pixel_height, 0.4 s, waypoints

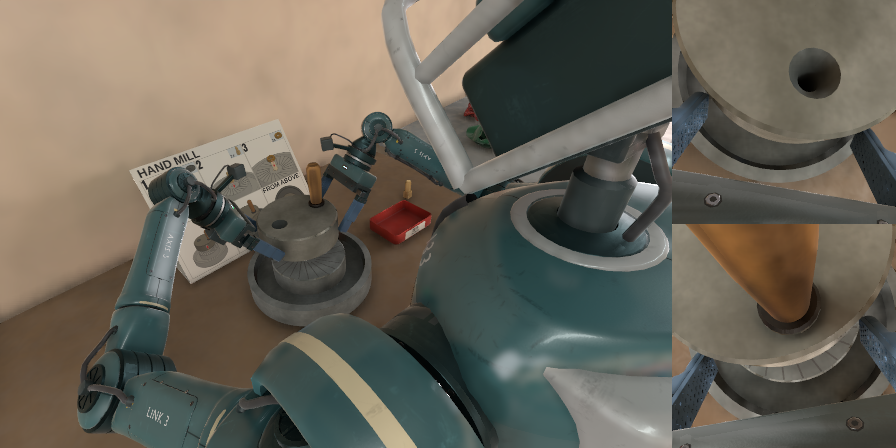R -41 450 654, -52 79 -33, -53 0 85, 110. L -172 449 571, 52 79 33, 54 -1 -84, 110. Base. Camera 624, -3 59 81, 100 6 0

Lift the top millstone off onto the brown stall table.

R290232181498498506500 L235254180504501496500 B500500500
